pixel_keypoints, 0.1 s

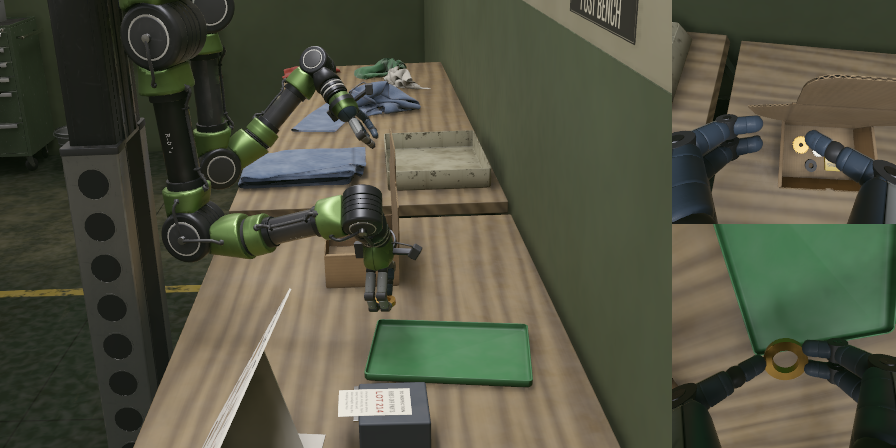R 97 156 1688, 14 92 36, -27 38 -88, 35, tips 0 -26 127, 12 25 130, -12 27 131. L 92 -194 2093, 62 74 28, -3 37 -93, 40, tips 0 29 129, 12 -28 130, -12 -28 131. Base. Camera 819, -5 -94 -35

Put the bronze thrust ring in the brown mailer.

R529498545545570539540584548t500513495i500488495m500487495 L506322500537386498536373502t500501501i500500500m500500500 B500500500
